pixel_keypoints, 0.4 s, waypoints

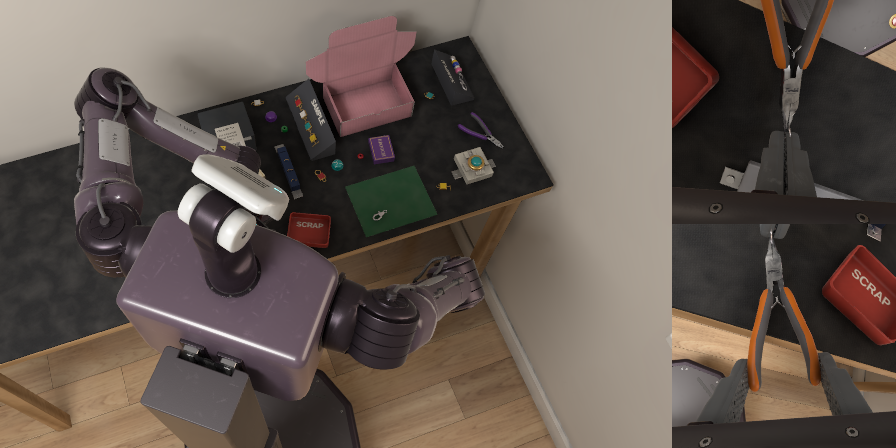R -114 132 1594, -7 -18 98, 76 -65 -6, 57. L -194 31 1630, -1 43 90, -80 54 -26, 1. Base. Camera 1521, 2 -45 -90

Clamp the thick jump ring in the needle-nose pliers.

R442613498440595499459566491 L410483494415518495419514494
